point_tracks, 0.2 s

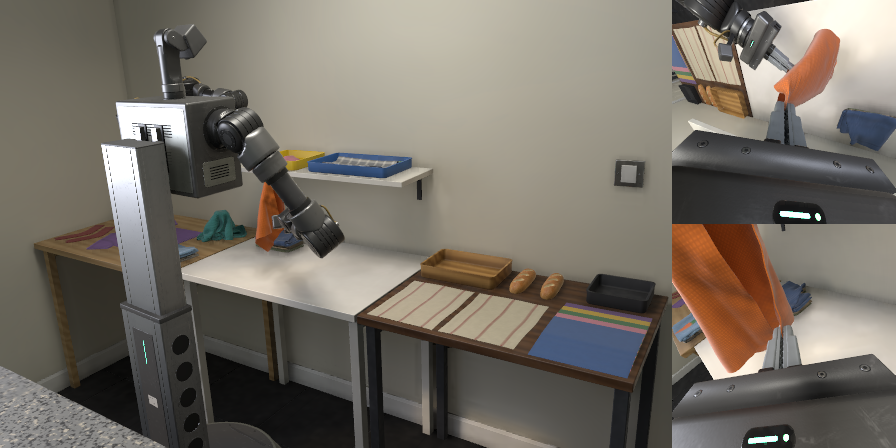R -187 -5 2252, -17 7 98, 98 -11 18, 2. L -251 -192 2244, 44 90 6, -54 21 81, 3. Base. Camera 1645, -6 -96 -29
0: (287.7, 219.2, 2.134)
1: (281.6, 222.1, 2.250)
2: (287.5, 221.4, 2.254)
10: (252.7, 141.6, 2.237)
11: (265.8, 171.8, 2.253)
12: (268.5, 170.1, 2.234)
base: (0.000, 0.000, 0.000)

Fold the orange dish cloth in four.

0: (288.1, 217.6, 2.132)
1: (282.2, 221.3, 2.248)
2: (287.5, 220.7, 2.252)
10: (252.1, 141.9, 2.239)
11: (265.0, 172.2, 2.255)
12: (268.1, 170.2, 2.236)
